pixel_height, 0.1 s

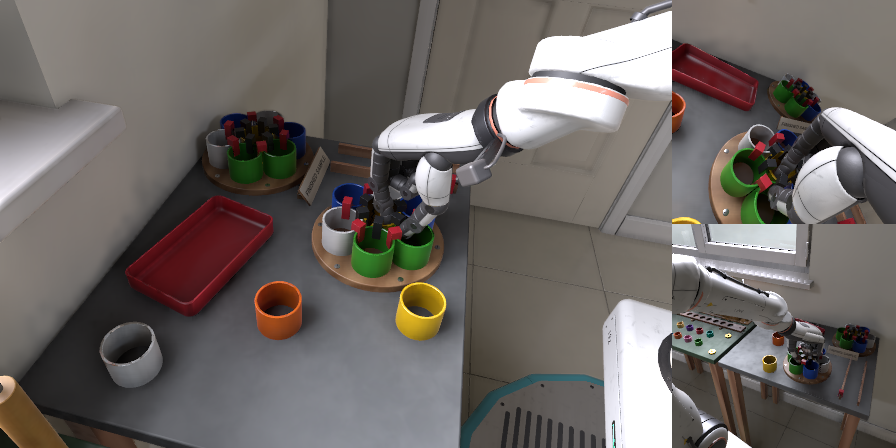R 107 431 490, -4 100 5, -68 -6 73, 0, tips 22 51 175, 24 82 177, 9 62 100, -14 57 89, -30 56 80. Base. Camera 493, 3 67 74, 100 -5 0

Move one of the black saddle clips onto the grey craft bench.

R397219062t502519494i503482493m500500496r500500497l501501497 B500500500
